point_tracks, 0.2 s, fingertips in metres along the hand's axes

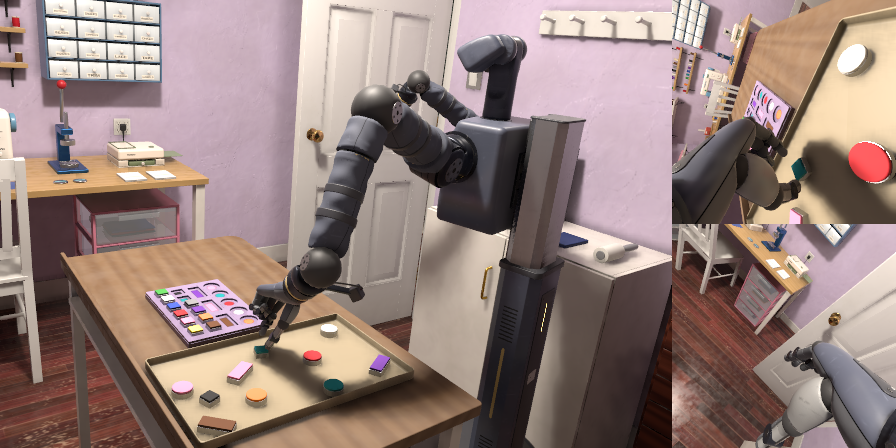R 161 -294 1967, -8 95 30, -73 -26 63, 96, tips 15 -12 123, 21 106 124, 4 106 125, -13 107 122, -28 104 102. L -137 221 1150, -45 88 14, 34 31 -89, 21, tips 15 -22 124, 15 -72 125, 6 -43 74, -10 -40 66, -21 -39 59. Camera 616, 8 -95 -30
0: (386.4, 100.4, 1.930)
1: (396.3, 139.2, 1.931)
2: (369.4, 133.4, 2.003)
3 thumb: (0.015, -0.012, 0.123)
4 index: (0.021, 0.106, 0.124)
5 middle: (0.004, 0.106, 0.125)
6 ring: (-0.013, 0.107, 0.122)
7 little: (-0.028, 0.104, 0.102)
10: (292.5, 282.2, 1.133)
11: (268.2, 339.9, 1.131)
12: (263.5, 329.9, 1.168)
13 thumb: (0.015, -0.022, 0.124)
14 index: (0.015, -0.072, 0.125)
15 middle: (0.006, -0.043, 0.074)
16 ring: (-0.010, -0.040, 0.066)
17 little: (-0.021, -0.039, 0.059)

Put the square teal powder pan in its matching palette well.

0: (386.2, 100.4, 1.930)
1: (396.1, 139.2, 1.930)
2: (369.2, 133.4, 2.003)
10: (283.0, 281.3, 1.125)
11: (266.3, 341.2, 1.130)
12: (261.5, 331.0, 1.167)
15 middle: (0.006, -0.044, 0.074)
